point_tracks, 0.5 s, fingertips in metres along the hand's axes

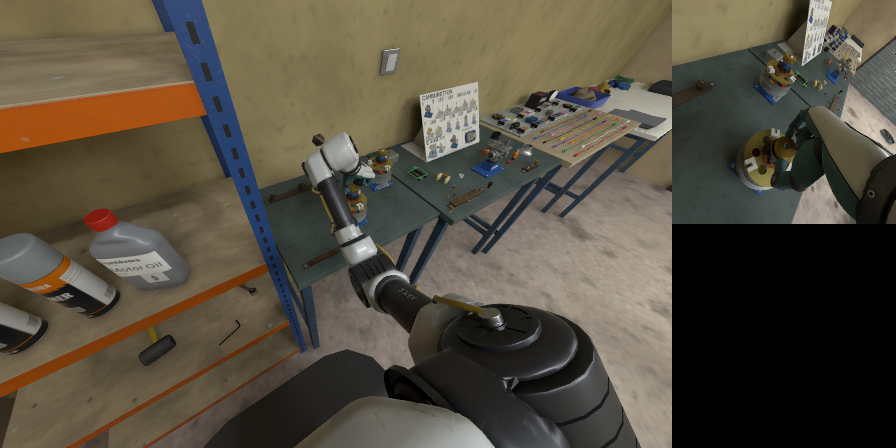R 56 -115 744, -10 62 78, 71 -51 49, 22, tips 15 21 107, 17 71 108, 7 45 63, -10 43 56, -22 42 51. Base. Head -31 46. Camera 611, 1 -68 -73
0: (358.3, 157.9, 0.650)
1: (347.6, 191.2, 0.734)
2: (356.1, 185.7, 0.754)
3 thumb: (0.015, 0.021, 0.107)
4 index: (0.017, 0.071, 0.108)
5 middle: (0.007, 0.045, 0.063)
6 ring: (-0.010, 0.043, 0.056)
7 little: (-0.022, 0.042, 0.051)
base: (0.000, 0.000, 0.000)
head: (-0.549, 0.798)

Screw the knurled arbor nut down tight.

0: (352.3, 155.9, 0.655)
1: (354.9, 191.9, 0.730)
2: (350.8, 184.2, 0.758)
3 thumb: (0.017, 0.021, 0.106)
4 index: (0.017, 0.073, 0.108)
5 middle: (0.007, 0.043, 0.073)
6 ring: (-0.010, 0.039, 0.063)
7 little: (-0.021, 0.039, 0.057)
